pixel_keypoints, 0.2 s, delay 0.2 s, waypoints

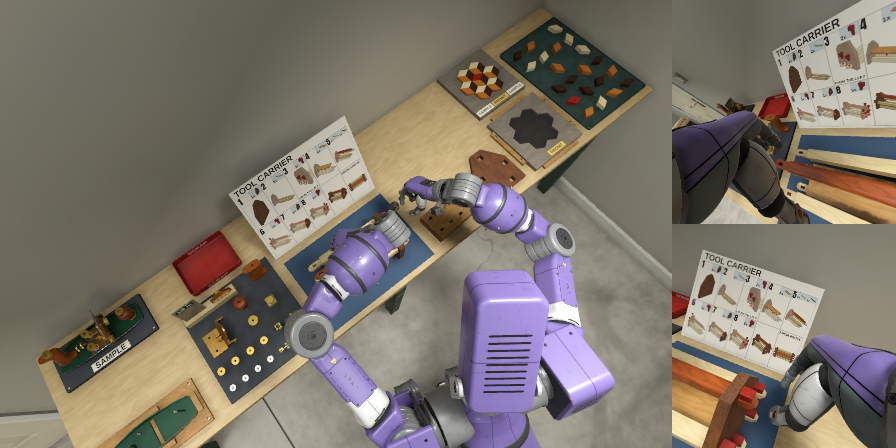R 208 -51 1243, -18 53 83, -59 -73 34, 14, tips 15 26 124, 15 68 126, 6 43 74, -10 40 66. L 40 73 1165, 8 44 90, 98 13 -15, 61, tips 15 4 124, 15 -98 125, 6 -44 74, -10 -40 66. Base. Camera 1349, -8 -36 -93

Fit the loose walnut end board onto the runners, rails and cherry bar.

R584435500575480499565464501t500500500i500500500m500500500r500500500 L511511501530541500498534502t500500500i500500500m500500500r500500499 B503490500
